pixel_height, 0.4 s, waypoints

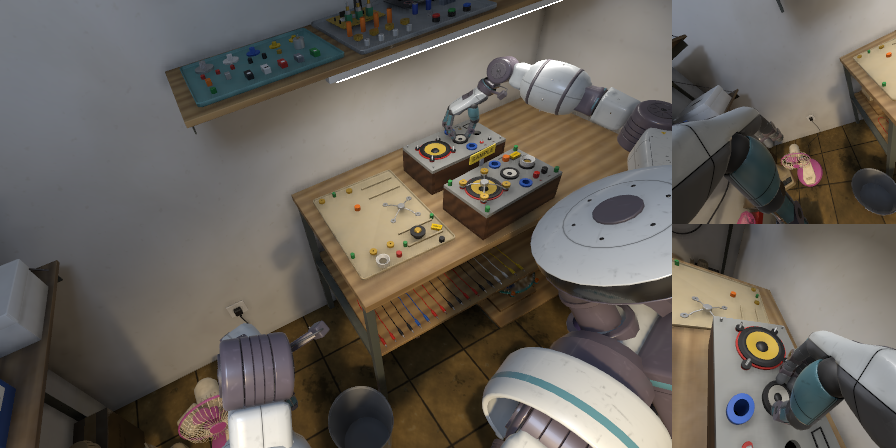R 339 805 1240, 0 100 -1, -97 0 25, 29, tips 22 34 154, 33 83 155, 9 84 155. L -232 652 306, 0 100 0, 69 0 -72, 119, tips 21 14 152, 30 -130 154, 6 -130 154. Base. Camera 944, -11 69 72, 99 16 0

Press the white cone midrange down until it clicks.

R459127167501500500505t499498500i501501499m500500500 L266372293500500500500 B500500500
